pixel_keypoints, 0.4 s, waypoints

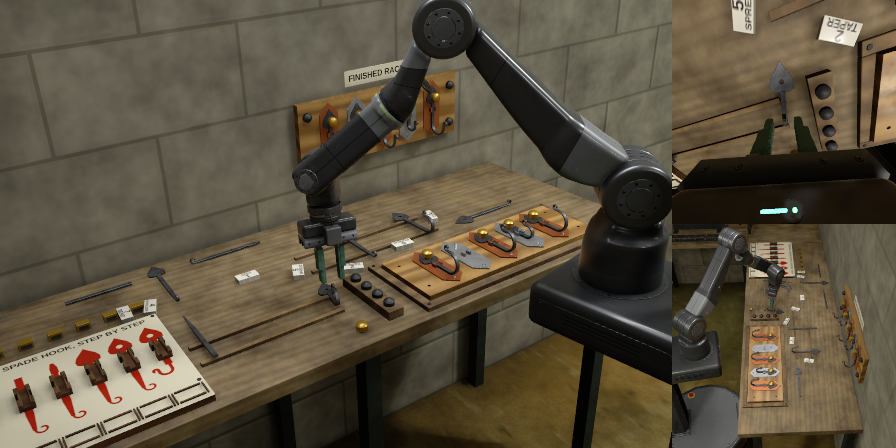R -9 103 1424, 9 95 31, 94 -18 28, 28. Base. Camera 1572, -5 -90 -43

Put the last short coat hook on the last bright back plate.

R492527511
